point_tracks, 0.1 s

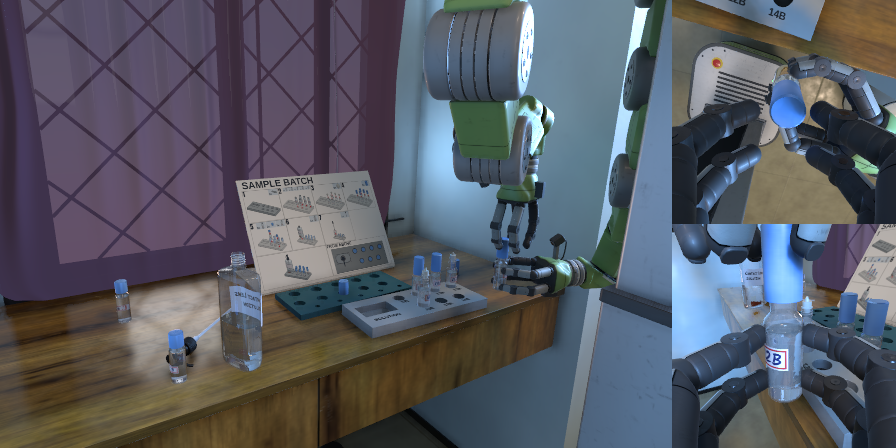R 363 114 994, -99 2 -15, -15 -25 96, 21, tips 19 -18 147, 18 19 146, -18 18 146, -18 -18 146. L 373 39 958, -1 97 26, 70 -18 69, 34, tips 18 25 147, 18 -25 146, -18 -25 146, -18 25 146. Base. Camera 1206, 1 -97 -25
0: (551.5, 272.8, 1.012)
1: (505.8, 278.4, 0.975)
2: (496.5, 271.7, 1.013)
3: (0.019, -0.018, 0.147)
4: (0.018, 0.019, 0.146)
5: (-0.018, 0.018, 0.146)
6: (-0.018, -0.018, 0.146)
10: (518.6, 185.4, 0.927)
11: (517.6, 239.1, 0.976)
12: (506.4, 244.4, 0.939)
13: (0.018, 0.025, 0.147)
14: (0.018, -0.025, 0.146)
15: (-0.018, -0.025, 0.146)
16: (-0.018, 0.025, 0.146)
base: (0.000, 0.000, 0.000)

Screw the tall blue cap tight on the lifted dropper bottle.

0: (551.5, 272.8, 1.012)
1: (504.0, 277.1, 0.982)
2: (498.1, 272.9, 1.006)
3: (0.019, -0.002, 0.140)
4: (0.018, -0.003, 0.137)
5: (-0.018, -0.005, 0.137)
6: (-0.018, 0.004, 0.137)
10: (519.9, 184.3, 0.935)
11: (512.0, 236.7, 0.991)
12: (514.7, 243.8, 0.940)
13: (0.018, 0.026, 0.146)
